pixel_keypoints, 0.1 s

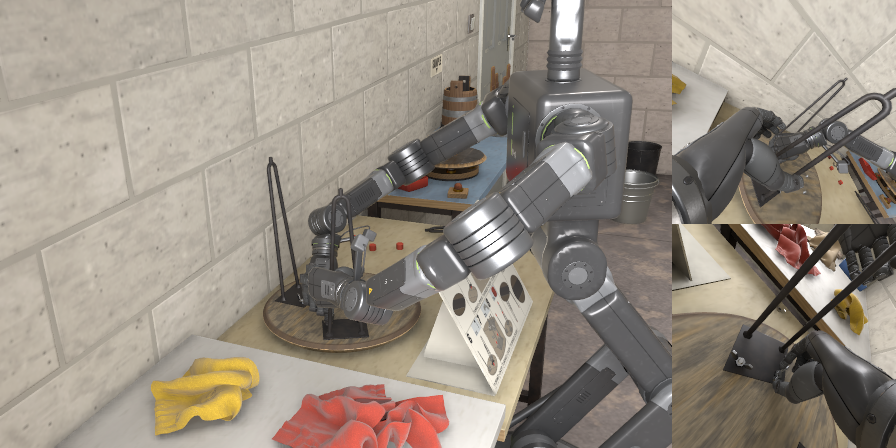R -15 212 1563, 4 93 38, -17 38 -91, 8, tips 14 30 125, 16 63 125, 7 44 74, -10 41 66, -22 39 59. L 2 94 1389, 24 -14 96, 97 1 -24, 80, tips 15 1 124, 21 -94 125, 4 -94 126, -13 -95 122, -27 -95 107. Base. Camera 818, -4 -93 -37

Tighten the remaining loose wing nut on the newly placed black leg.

R490566500495632498491639502t501501500i499500500m500500500r500500500l501500500 L485586500522568501478566499t500500500i500501500m500500500r500500500l500500500 B500500500
